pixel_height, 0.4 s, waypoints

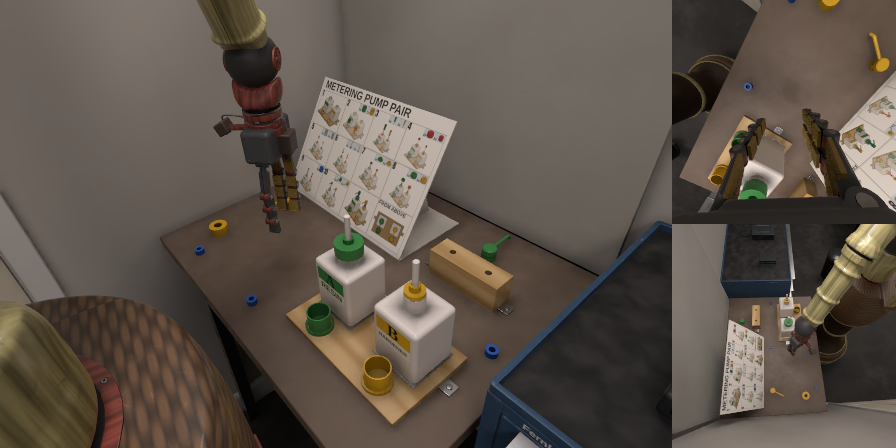R -138 451 663, 1 100 -1, 27 1 96, 60. Base. Camera 610, -5 59 80, 100 8 0

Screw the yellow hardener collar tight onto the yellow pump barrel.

R256208134501428501499 B500500500
